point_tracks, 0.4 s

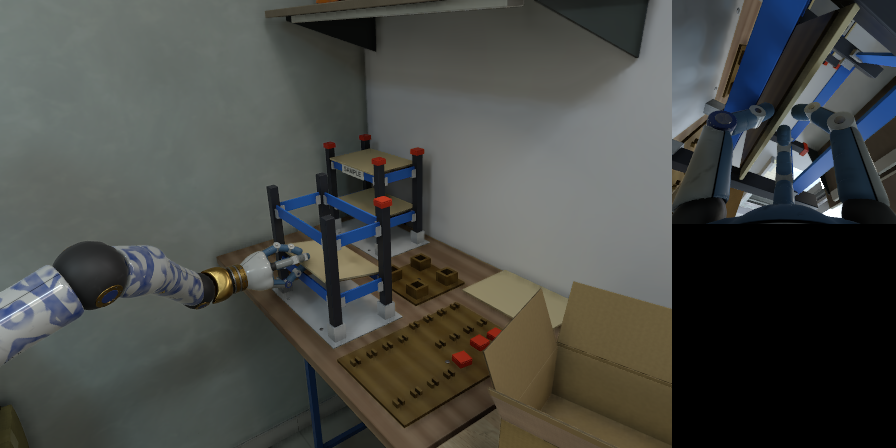R -82 81 1113, 82 -23 52, -2 -93 -37, 23, tips 0 -22 147, 16 9 146, -16 9 146. Base. Camera 649, -7 -92 -40
0: (253.3, 272.0, 1.050)
1: (300.4, 265.7, 1.121)
2: (299.4, 249.2, 1.105)
3: (0.000, -0.022, 0.147)
4: (0.016, 0.009, 0.146)
5: (-0.016, 0.009, 0.146)
base: (0.000, 0.000, 0.000)

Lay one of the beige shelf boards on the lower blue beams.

0: (246.8, 257.3, 1.059)
1: (290.8, 266.0, 1.136)
2: (294.3, 247.6, 1.127)
4: (0.018, 0.011, 0.146)
5: (-0.018, 0.010, 0.146)
